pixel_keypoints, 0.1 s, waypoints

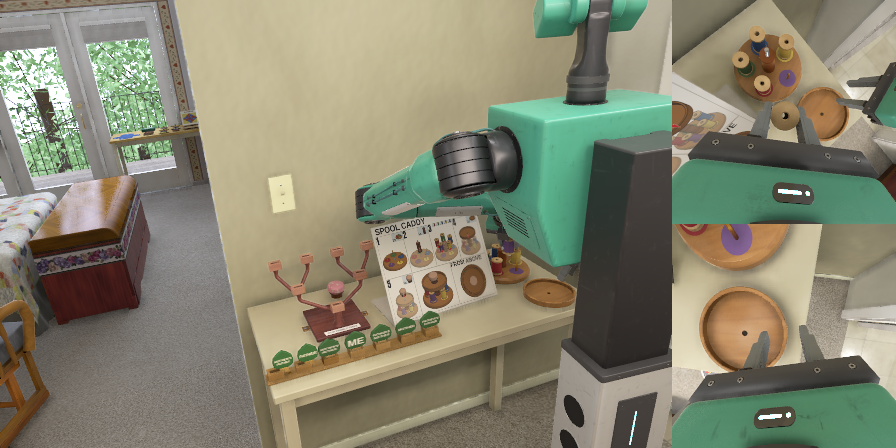R 737 161 1536, -11 77 63, 81 -29 50, 44. L 546 61 1515, 35 60 72, 85 13 -51, 35. Base. Camera 849, -9 -92 -38

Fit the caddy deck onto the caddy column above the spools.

R744532500722579500733568500 L677487536684521539678519528 B500500500
